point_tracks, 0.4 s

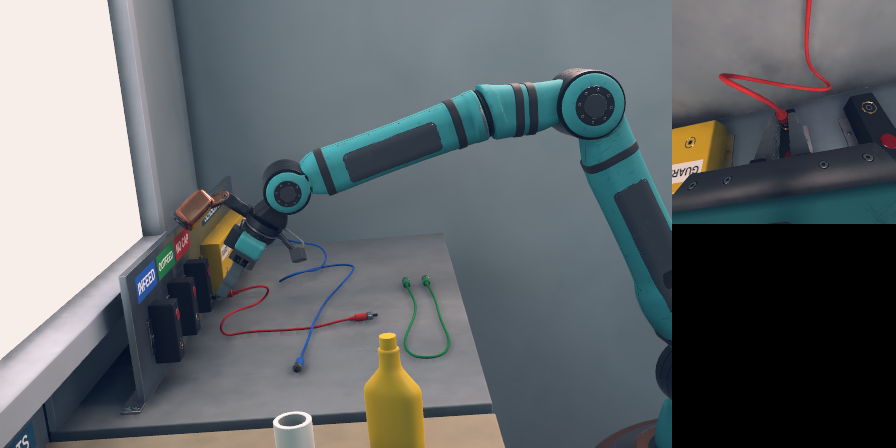R -203 119 1567, -52 83 22, -6 23 -97, 13. Camera 507, -10 -97 -22
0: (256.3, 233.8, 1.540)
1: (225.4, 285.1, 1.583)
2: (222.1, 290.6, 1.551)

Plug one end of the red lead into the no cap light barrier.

0: (249.5, 237.0, 1.543)
1: (216.9, 288.5, 1.579)
2: (214.7, 291.9, 1.559)
